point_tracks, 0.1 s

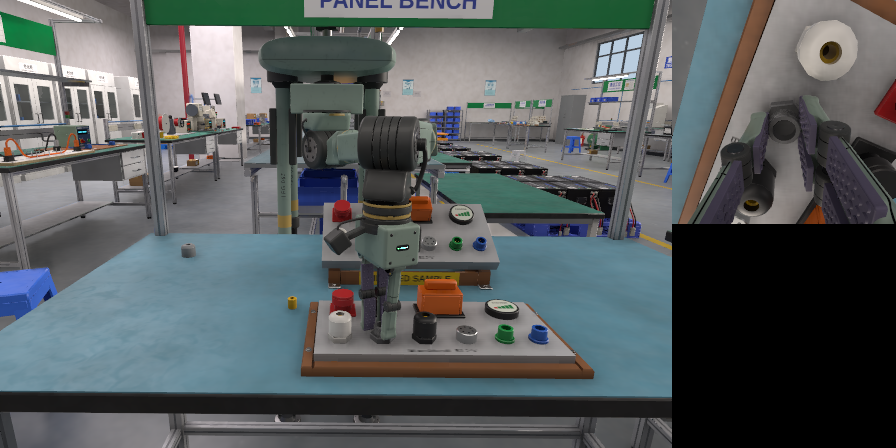R 65 136 591, -1 97 26, -40 -24 88, 22. Base. Camera 336, 1 -97 -26
0: (384.6, 238.1, 0.561)
1: (388.9, 326.4, 0.573)
2: (374.0, 313.3, 0.610)
base: (0.000, 0.000, 0.000)

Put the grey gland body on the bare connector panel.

0: (384.6, 236.6, 0.560)
1: (390.9, 326.8, 0.568)
2: (372.4, 310.5, 0.614)
